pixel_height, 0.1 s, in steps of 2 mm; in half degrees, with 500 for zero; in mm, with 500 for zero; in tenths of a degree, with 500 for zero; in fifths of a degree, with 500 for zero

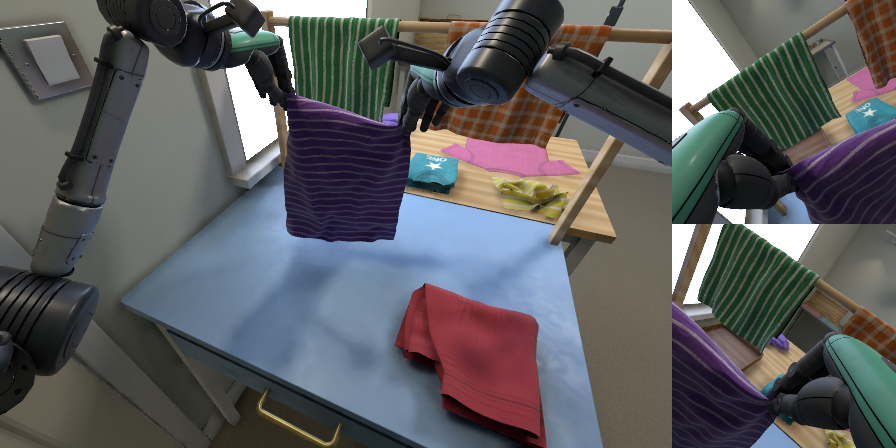R 107 180 450, -11 90 42, 7 -41 91, 0, tips 14 43 125, 22 51 126, 5 50 126, -13 47 122, -27 49 109. L -82 156 498, 28 90 32, -35 41 -84, 0, tips 15 -42 125, 19 -52 126, 5 -48 125, -13 -47 121, -28 -49 109. Base. Head 6 32. Camera 1281, -1 64 76, 100 1 0

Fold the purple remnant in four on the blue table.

R400131549501500500500t507545474i496475487m500486492r500501500l500500500 L274097567501501500500t505463480i500524489m500510494r500500500l500500500 B500500500 E500500
